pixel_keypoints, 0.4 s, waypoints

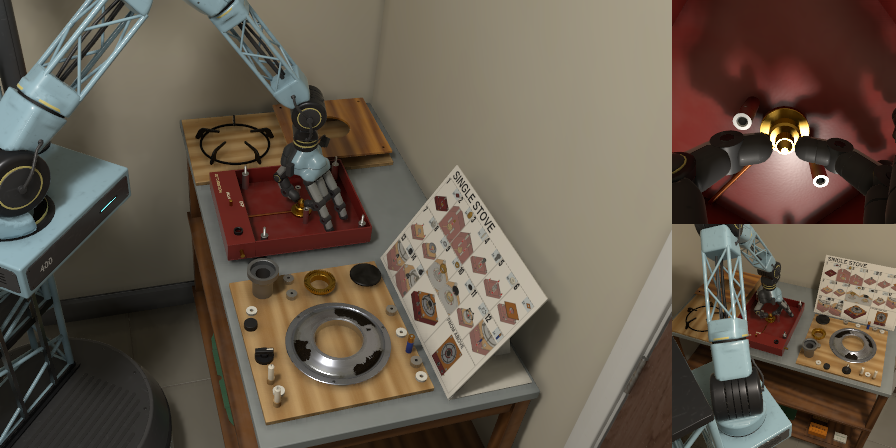R -86 -53 1890, -8 75 65, 82 42 -39, 19, tips 0 -22 157, 30 106 171, 0 20 159, -30 105 172. Base. Camera 1247, 8 -75 -65

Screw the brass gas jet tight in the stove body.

R467409500457463499473471501t500498500i500514491m500502501r500516489 B500500500
